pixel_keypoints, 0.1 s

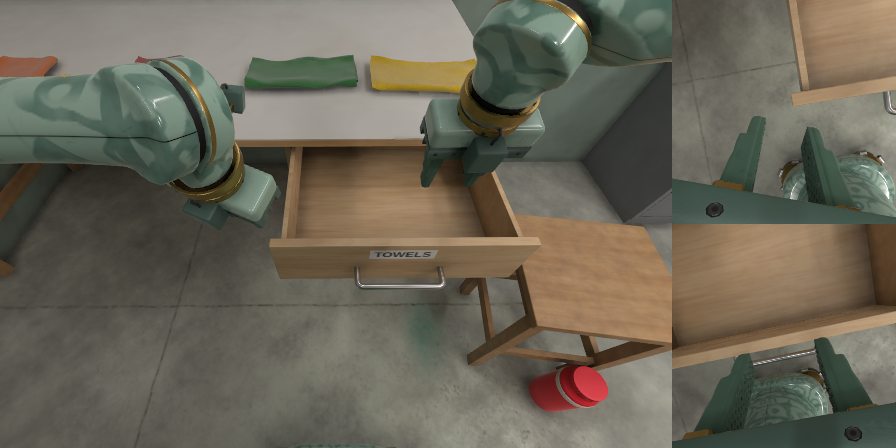R 155 -65 423, 0 40 92, 100 -1 0, 49. L -123 -14 422, -1 29 96, 92 37 -11, 31. Base. Head 0 54. Camera 1226, 0 -58 -81

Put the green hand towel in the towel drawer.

R630341505572433504621432505 L363400507416474505381460501 B500500500 E500501
